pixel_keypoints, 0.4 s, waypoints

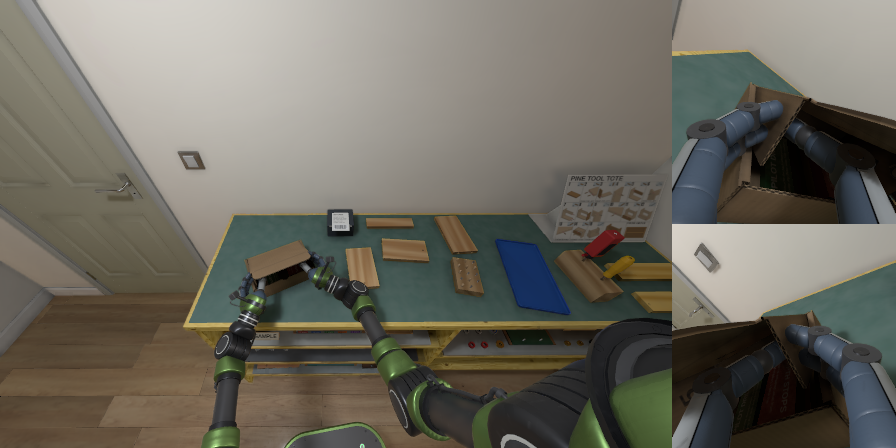R -113 121 912, -55 -52 65, 75 2 66, 0, tips 0 -3 143, 12 9 146, -12 19 146. L -288 183 849, -24 -60 76, 83 -53 -16, 1, tips 0 4 144, 12 -9 146, -12 -21 146. Base. Camera 840, 0 -71 -71

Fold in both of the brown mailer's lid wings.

R486578501468547505470546497t500508497i500491497m500495498 L417629473422581479414586478t500505500i500496500m500496500 B500499500
